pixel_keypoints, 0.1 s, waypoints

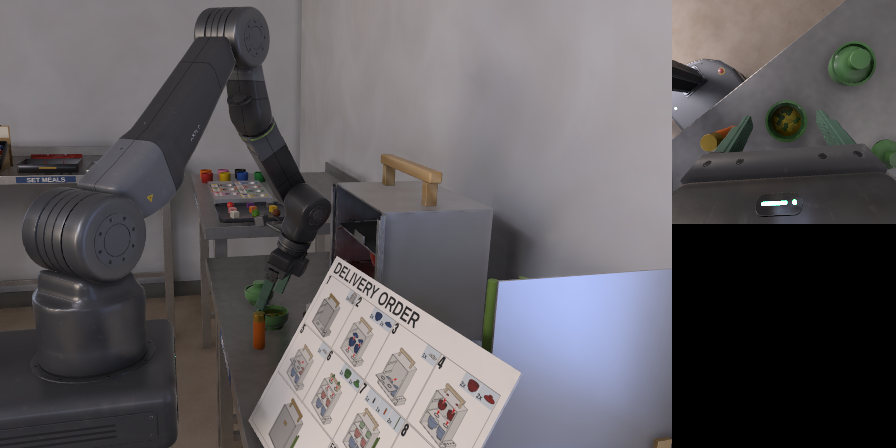R -143 157 1310, -38 86 34, 30 -23 93, 92. Base. Camera 1306, 3 -97 -24

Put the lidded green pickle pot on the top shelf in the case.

R448526514433615493429591497 B500499500
